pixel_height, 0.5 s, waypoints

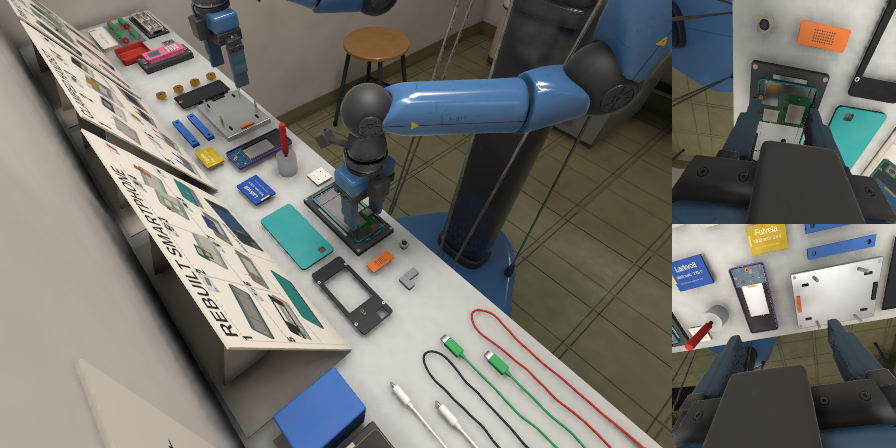R -232 421 751, 0 100 0, -63 0 78, 94. L 38 552 468, 1 100 0, -78 1 -62, 50. Base. Camera 605, -2 78 63, 100 2 0

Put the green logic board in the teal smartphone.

R228069185 L361219033500499501495 B500500500
